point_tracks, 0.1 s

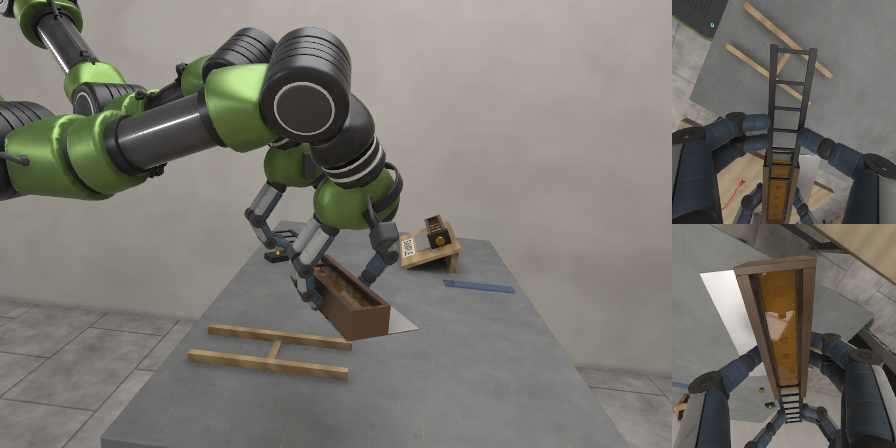R 3 72 551, -17 86 47, -91 4 -41, 38, tips 0 -26 145, 12 29 146, -12 29 146. L -53 31 661, -5 96 28, 91 -7 40, 25, tips 0 21 128, 12 -21 131, -12 -21 131. Base. Camera 408, 7 -96 -27
0: (358.0, 191.7, 0.495)
1: (360.0, 284.7, 0.563)
2: (313.4, 289.8, 0.539)
3: (0.000, -0.026, 0.145)
4: (0.012, 0.029, 0.146)
5: (-0.012, 0.029, 0.146)
10: (298.5, 157.5, 0.627)
11: (311.6, 244.7, 0.670)
12: (279.9, 247.8, 0.651)
13: (0.000, 0.021, 0.128)
14: (0.012, -0.021, 0.131)
15: (-0.012, -0.021, 0.131)
base: (0.000, 0.000, 0.000)

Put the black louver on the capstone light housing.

0: (358.0, 189.6, 0.494)
1: (354.2, 283.6, 0.560)
2: (319.6, 287.3, 0.542)
3: (0.000, 0.002, 0.134)
4: (0.012, 0.005, 0.139)
5: (-0.012, 0.005, 0.139)
10: (302.4, 159.0, 0.610)
11: (310.7, 248.8, 0.650)
12: (289.1, 251.1, 0.638)
13: (0.000, 0.012, 0.124)
14: (0.012, -0.016, 0.128)
15: (-0.012, -0.015, 0.128)
